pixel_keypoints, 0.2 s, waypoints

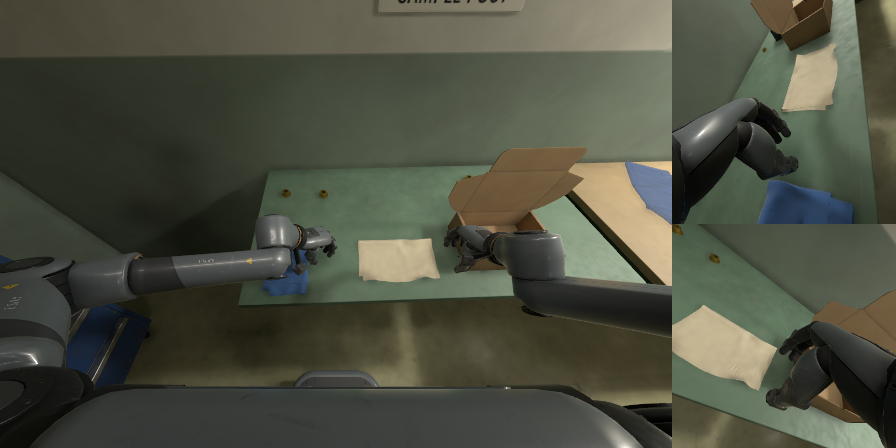R 311 82 587, -1 61 79, 7 -79 61, 60, tips 17 9 123, 27 85 125, 6 86 124, -16 85 121. L -44 97 669, 0 61 79, -77 50 -39, 32, tips 17 -23 124, 26 -71 125, 6 -71 125, -15 -71 121. Base. Head 0 52. Camera 684, 0 -62 -79

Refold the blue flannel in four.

R653499431630564444622526441t500500500i500500500m500500500r500500500 L474515515469553517483545506t500500500i500501500r500500500 B500500500
